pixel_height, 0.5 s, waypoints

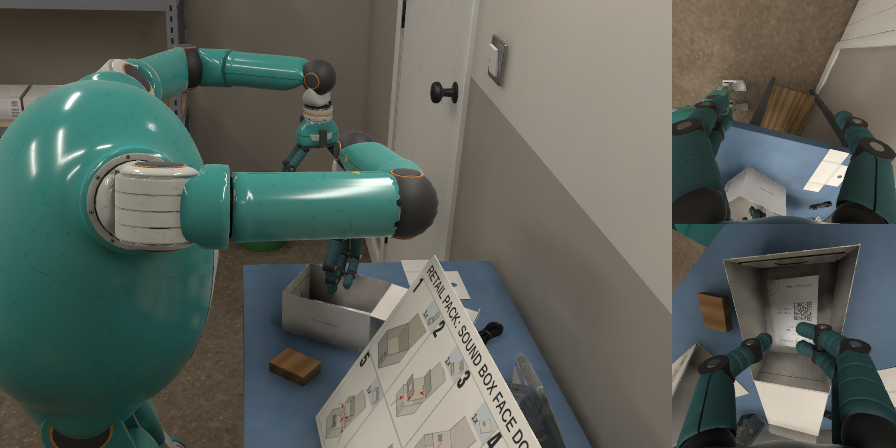R 32 744 1230, -9 97 -21, 38 23 90, 26, tips 0 -22 145, 12 21 146, -12 21 147. L -14 713 1580, 0 100 -1, 94 0 34, 118, tips 0 68 146, 12 -67 147, -12 -67 147. Base. Camera 834, 2 46 89, 100 -4 0

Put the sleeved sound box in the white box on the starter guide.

R338261130500500500499t500500500i500500500m500500500 L315183121500500500501t500500500i500500500m500500500
